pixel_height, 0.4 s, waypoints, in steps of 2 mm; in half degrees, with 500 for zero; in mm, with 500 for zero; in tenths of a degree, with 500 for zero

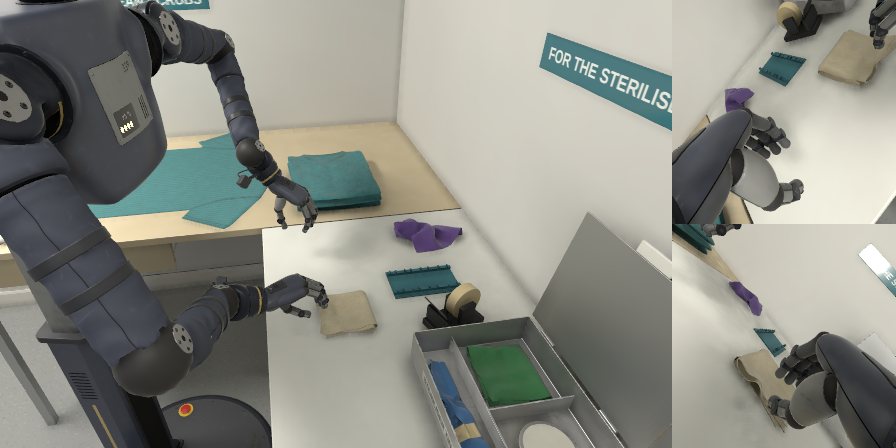R -62 713 729, 56 81 15, 65 -55 53, 22, tips 15 28 124, 21 65 125, 4 65 126, -13 66 122, -28 68 109. L -116 659 973, 1 100 0, -98 1 22, 41, tips 16 -19 124, 21 -75 125, 3 -75 125, -13 -76 121, -27 -78 109. Base. Camera 1611, -1 56 83, 100 1 0

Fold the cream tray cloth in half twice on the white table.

R316311446476452495501t500499500i500500500m500500500r500500500l500500500 L294225476500500500501t500501500i500500500m500500500l500500500 B500500500
